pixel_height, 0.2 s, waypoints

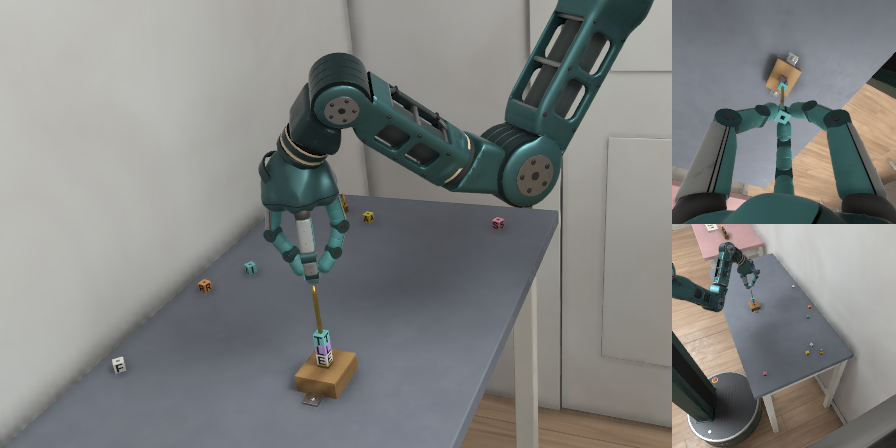R -88 464 850, 0 100 0, 89 0 -45, 16, tips 0 -17 152, 14 8 152, -13 8 152. Camera 644, -5 43 90, 99 12 0

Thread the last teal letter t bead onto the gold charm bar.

R312272169500500500485t500505497i493496496m507496496
